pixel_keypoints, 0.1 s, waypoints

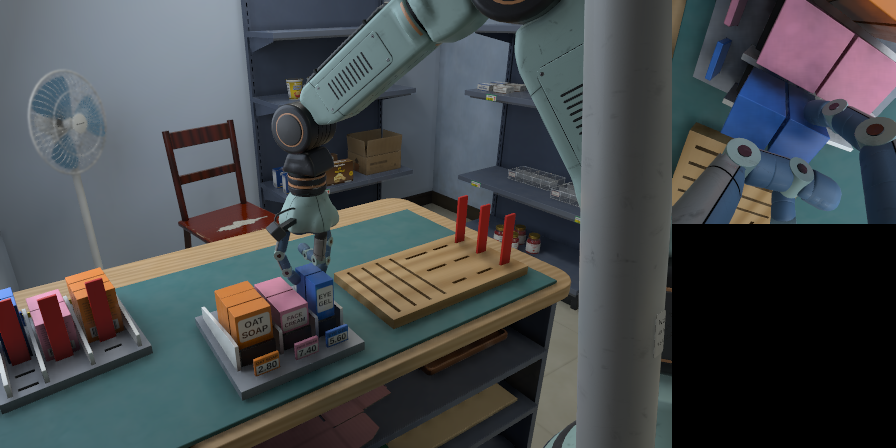R -41 85 821, 2 92 39, -51 -33 79, 38, tips 0 29 102, 23 12 149, -23 12 149. Base. Camera 1378, -3 -92 -40

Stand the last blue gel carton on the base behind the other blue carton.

R472474500482583503468564498t500500501i499501499m501501499 B500500500
